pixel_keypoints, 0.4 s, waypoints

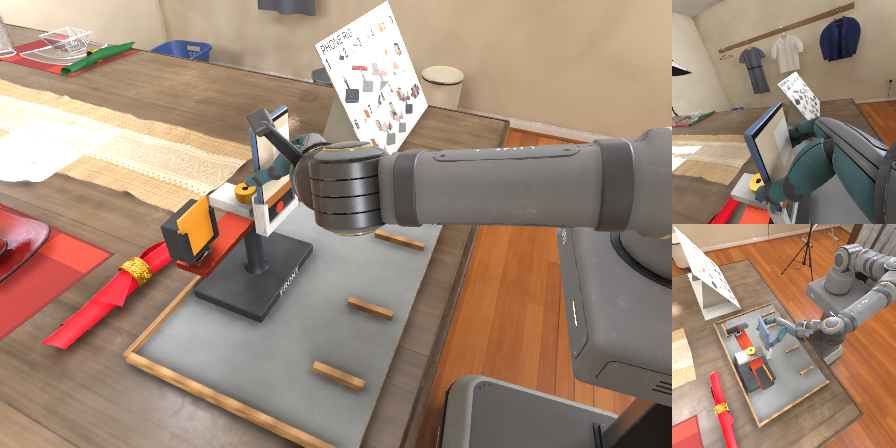R -81 -73 527, -74 13 66, 49 -56 67, 64, tips 12 2 104, 18 79 105, 4 80 105. Base. Camera 515, 2 -77 -64

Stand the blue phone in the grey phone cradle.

R510373507421433510451394492t504537493i499475498m500487499 B500500500
